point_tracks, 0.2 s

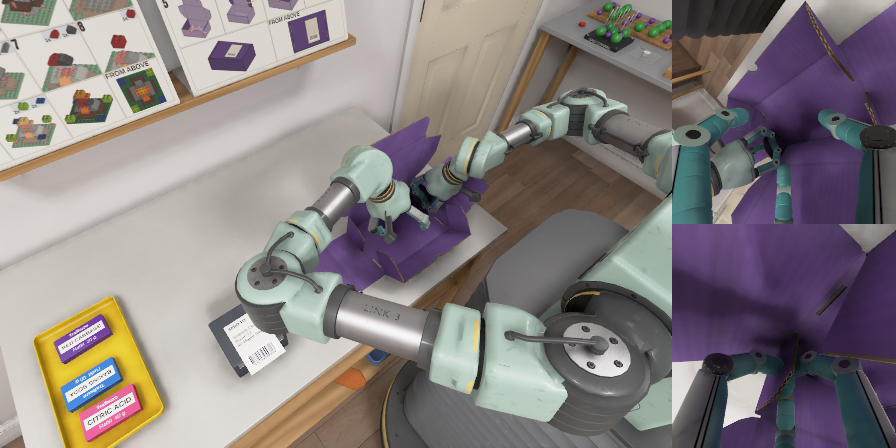R 238 -74 1044, -26 29 92, -79 48 -38, 0, tips 0 -9 132, 6 5 132, -5 5 132. L 151 -13 876, 42 35 84, -77 62 12, 86, tips 0 51 147, 45 -25 147, -44 -26 146. Base. Camera 1624, 2 -59 -80
0: (445.0, 178.3, 0.933)
1: (424.5, 194.2, 1.048)
2: (419.3, 197.6, 1.040)
3: (0.000, -0.009, 0.132)
4: (0.006, 0.005, 0.132)
5: (-0.005, 0.005, 0.132)
10: (384.9, 195.4, 0.775)
11: (382.7, 231.4, 0.882)
12: (419.4, 202.6, 0.869)
13: (0.000, 0.051, 0.147)
14: (0.045, -0.025, 0.147)
15: (-0.044, -0.026, 0.146)
base: (0.000, 0.000, 0.000)

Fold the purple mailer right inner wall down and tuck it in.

0: (444.9, 179.4, 0.937)
1: (425.6, 194.7, 1.052)
2: (418.6, 199.3, 1.042)
3: (0.000, 0.006, 0.121)
4: (-0.012, -0.007, 0.114)
5: (0.015, -0.008, 0.113)
10: (376.1, 211.9, 0.769)
11: (389.2, 243.9, 0.872)
12: (416.3, 205.5, 0.853)
15: (-0.045, -0.025, 0.147)
